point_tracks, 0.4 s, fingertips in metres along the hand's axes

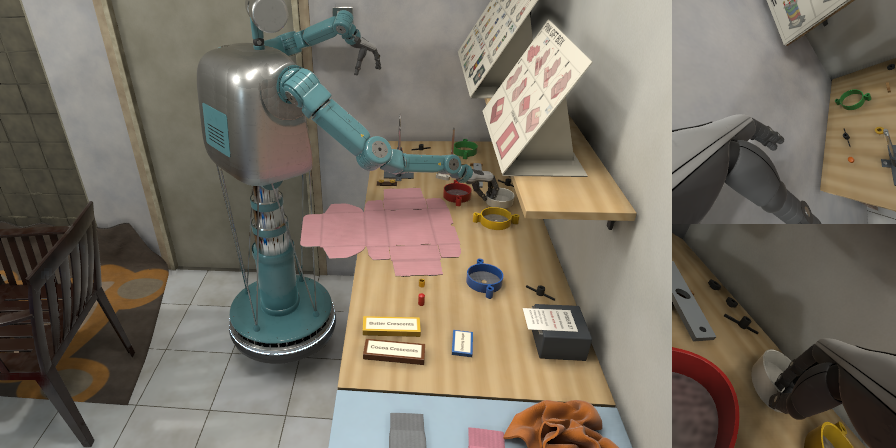R 543 -98 1920, 35 77 53, 93 -37 -7, 0, tips 15 40 124, 21 54 125, 3 55 125. L 128 -626 2159, 5 85 53, -79 36 -50, 96, tips 15 12 123, 21 -106 124, 4 -106 125. Base. Camera 988, -5 -85 -53
0: (479.0, 168.2, 1.856)
1: (483.2, 196.7, 1.921)
2: (488.5, 194.7, 1.919)
3 thumb: (0.015, 0.040, 0.124)
4 index: (0.021, 0.054, 0.125)
5 middle: (0.003, 0.055, 0.125)
10: (366.2, 37.8, 2.096)
11: (355.7, 71.4, 2.130)
12: (377.4, 65.4, 2.188)
13 thumb: (0.015, 0.012, 0.123)
14 index: (0.021, -0.106, 0.124)
15 middle: (0.004, -0.106, 0.125)
base: (0.000, 0.000, 0.000)

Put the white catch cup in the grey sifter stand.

0: (477.2, 157.7, 1.828)
1: (481.5, 187.0, 1.893)
2: (486.9, 184.9, 1.891)
3 thumb: (0.016, 0.054, 0.119)
4 index: (0.020, 0.045, 0.122)
5 middle: (0.004, 0.050, 0.122)
